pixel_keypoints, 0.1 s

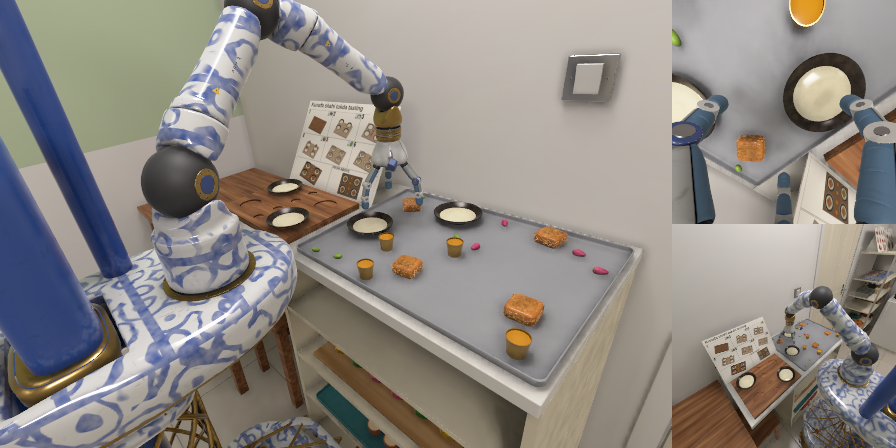R 142 -72 930, 11 88 47, -83 -18 52, 136, tips 0 -76 146, 66 38 146, -66 38 146. Base. Camera 460, -11 -88 -46

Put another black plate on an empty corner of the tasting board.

R578387485608461488552451482t500500500i500500500m500500500 B500500500
